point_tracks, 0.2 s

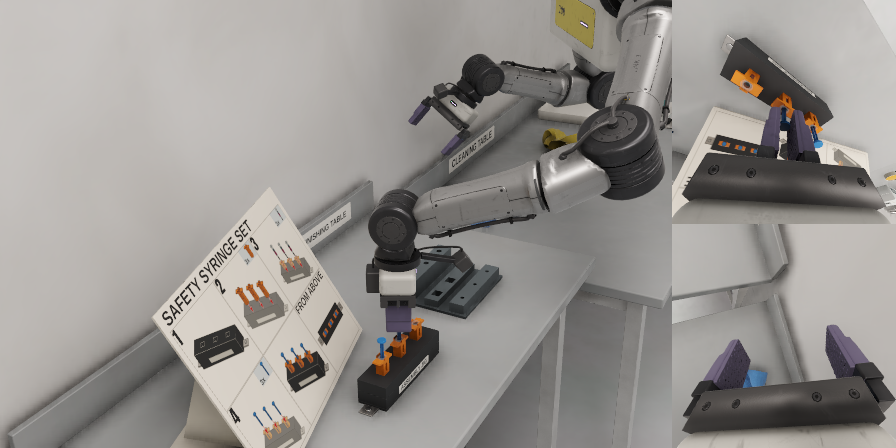R 215 -201 1987, -63 73 27, -67 -68 29, 94. L 98 150 1372, 5 90 43, -7 43 -90, 13. Base. Camera 837, -5 -90 -43
0: (466.0, 92.5, 1.954)
1: (448.4, 150.3, 1.970)
2: (412.9, 117.3, 2.004)
10: (396.3, 250.7, 1.321)
11: (397.7, 325.0, 1.357)
12: (397.8, 313.7, 1.387)
base: (0.000, 0.000, 0.000)

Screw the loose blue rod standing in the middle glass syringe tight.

0: (466.0, 92.5, 1.954)
1: (448.4, 150.3, 1.970)
2: (412.9, 117.2, 2.004)
10: (396.5, 250.7, 1.320)
11: (397.7, 327.6, 1.350)
12: (398.1, 311.3, 1.393)
